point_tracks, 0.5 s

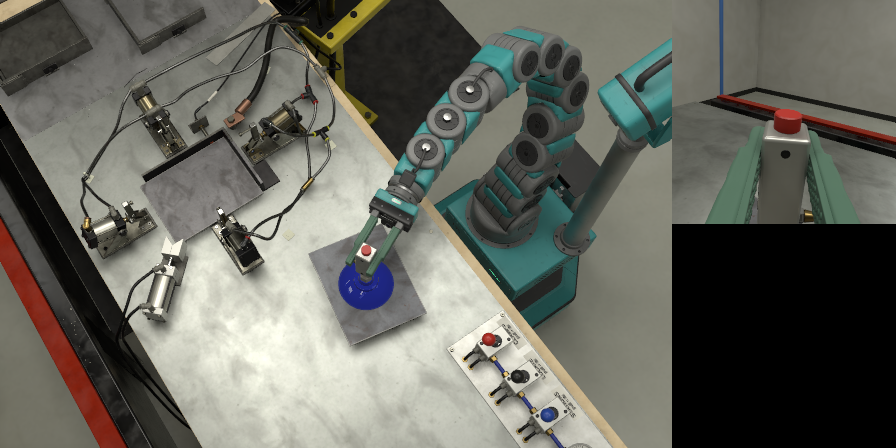R 45 70 1433, -50 81 -31, -86 -45 22, 30. Camera 2370, -4 -39 -92
0: (393.3, 208.2, 1.469)
1: (372.9, 269.8, 1.427)
2: (348.1, 256.7, 1.438)

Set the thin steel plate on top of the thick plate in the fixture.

0: (373.9, 244.6, 1.405)
1: (332.3, 298.8, 1.368)
2: (323.3, 291.4, 1.374)
